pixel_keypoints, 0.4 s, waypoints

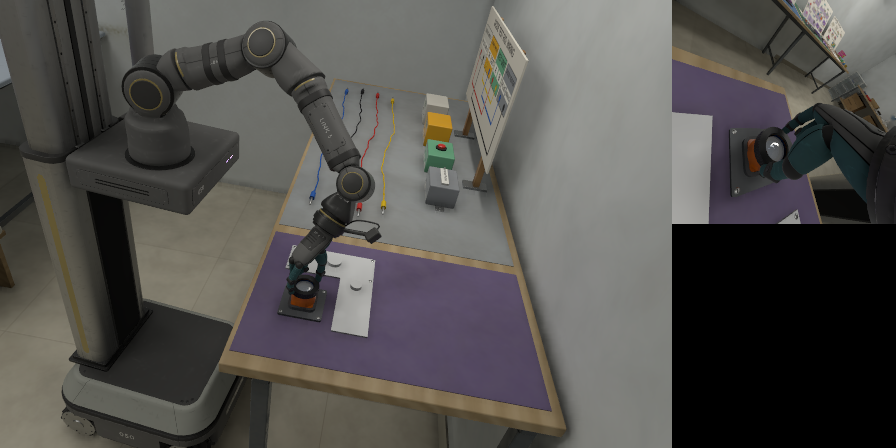R -61 115 940, -12 81 58, -78 28 -56, 35, tips 13 7 105, 13 69 106, 5 38 52. Base. Camera 701, 13 -80 -58

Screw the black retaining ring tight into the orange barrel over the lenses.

R474515500478592482458584520t501515499i501485498m500500500 B500500500
